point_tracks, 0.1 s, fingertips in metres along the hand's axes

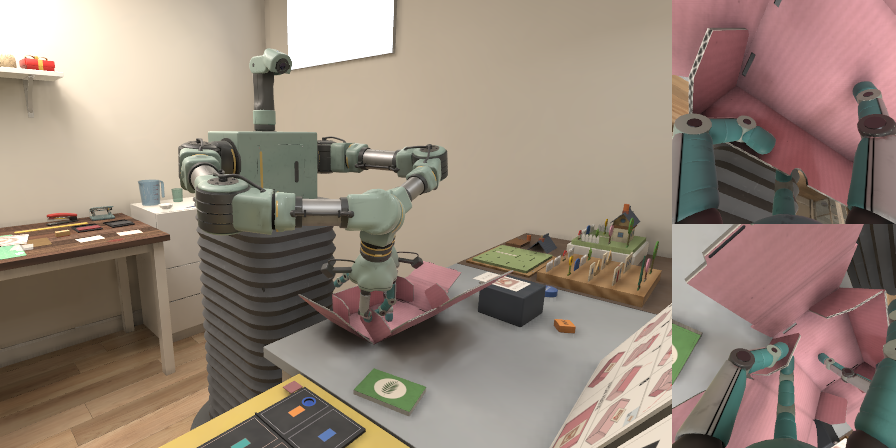R 68 190 826, -5 89 46, 41 -41 82, 67, tips 0 -3 145, 95 55 129, -8 9 145. L 101 184 1016, -6 92 39, 27 39 -88, 65, tips 0 88 145, 17 -9 108, -13 -8 148. Base. Camera 1236, 1 -97 -22
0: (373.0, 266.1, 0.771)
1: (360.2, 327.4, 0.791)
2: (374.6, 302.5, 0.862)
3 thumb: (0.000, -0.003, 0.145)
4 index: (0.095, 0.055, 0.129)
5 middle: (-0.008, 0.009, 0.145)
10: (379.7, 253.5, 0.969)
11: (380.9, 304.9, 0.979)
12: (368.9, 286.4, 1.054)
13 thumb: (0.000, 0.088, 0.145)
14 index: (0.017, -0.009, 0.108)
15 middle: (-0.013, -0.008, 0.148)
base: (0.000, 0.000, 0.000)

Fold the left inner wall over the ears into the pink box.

0: (373.3, 266.3, 0.770)
1: (360.5, 327.5, 0.791)
2: (374.8, 302.7, 0.861)
3 thumb: (0.000, 0.013, 0.135)
5 middle: (0.001, -0.001, 0.140)
10: (381.0, 257.5, 0.969)
11: (380.1, 306.1, 0.992)
12: (370.3, 289.4, 1.052)
13 thumb: (0.000, 0.078, 0.148)
15 middle: (-0.004, -0.002, 0.144)
